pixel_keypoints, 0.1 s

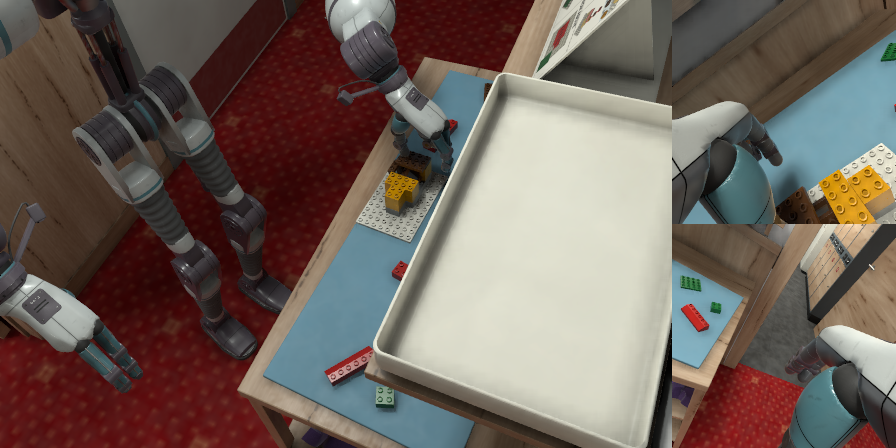R -363 193 969, 13 58 80, 78 44 -44, 119, tips 21 -14 152, 30 130 154, 6 130 155. L 183 -138 1301, 16 61 78, -83 -34 44, 50, tips 19 -10 152, 21 -106 154, 8 -54 93. Base. Camera 1096, -12 -58 -80

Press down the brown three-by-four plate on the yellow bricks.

R230634507239654506294724508t500500500i500500500 L583349520572405519604420515t504500501i500500500m500500500 B500500500
